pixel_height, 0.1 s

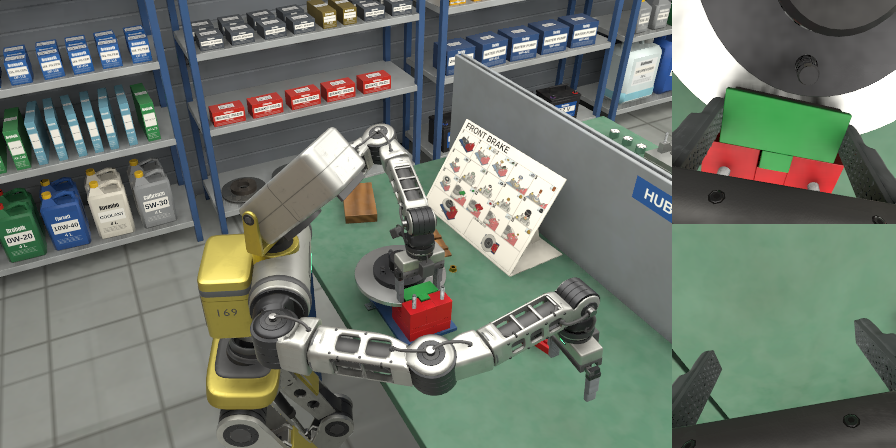R 423 997 861, 13 99 4, -31 0 95, 109. L 153 1046 1175, 0 100 -1, 92 0 38, 89. Base. Camera 1149, -3 58 81, 100 5 0

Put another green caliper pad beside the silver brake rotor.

R570371152 L417291100500500500511 B500500500
